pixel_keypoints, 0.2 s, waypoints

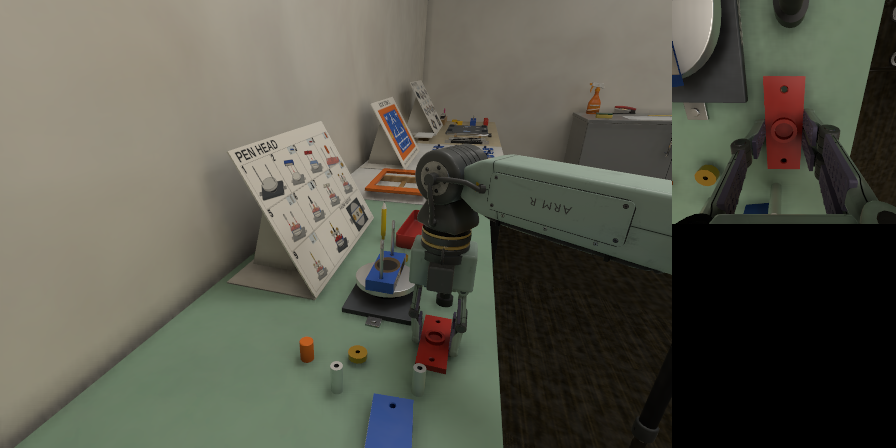R 150 164 556, 2 93 38, 94 11 -32, 41. Camera 1186, -2 -92 -38

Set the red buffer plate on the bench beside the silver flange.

R605557501572654505624670496
